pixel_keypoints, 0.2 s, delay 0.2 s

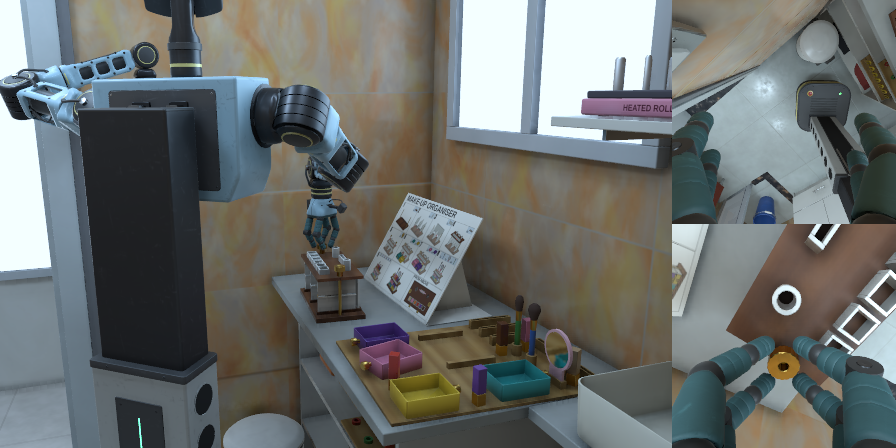R -40 55 1703, 1 98 21, -66 16 -73, 14, tips 19 -15 131, 19 15 131, -19 15 131, -19 -16 132. L -496 -221 1578, 1 98 21, 93 7 -35, 112, tips 19 66 131, 19 -66 131, -19 -66 131, -19 66 131. Base. Camera 568, -1 -98 -21

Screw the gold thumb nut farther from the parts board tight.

R485466500484525500486529501t500500500i500500501m500500500r500500500 L312307500335376500295375500 B500500500
